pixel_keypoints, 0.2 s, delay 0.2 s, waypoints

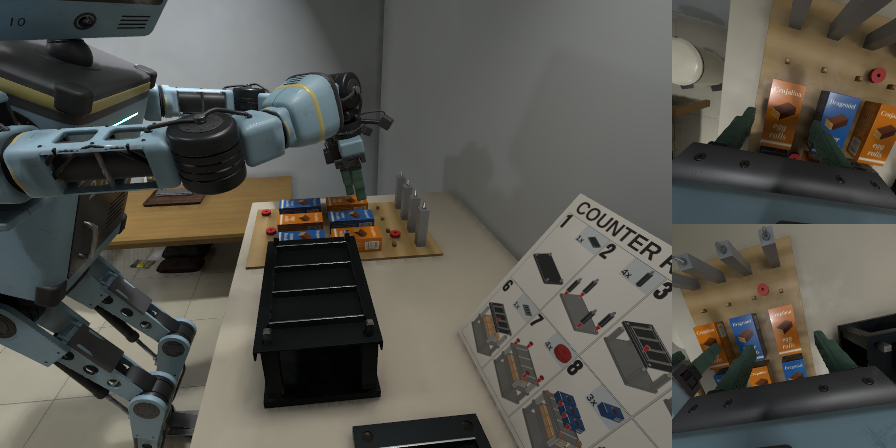R 50 -85 806, 22 84 49, 9 48 -87, 81. L 34 -112 1011, 22 84 49, 9 48 -87, 77. Base. Camera 1307, -2 -88 -48

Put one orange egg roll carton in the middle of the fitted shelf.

R510394525518454519523480529 L502380498 B500500500
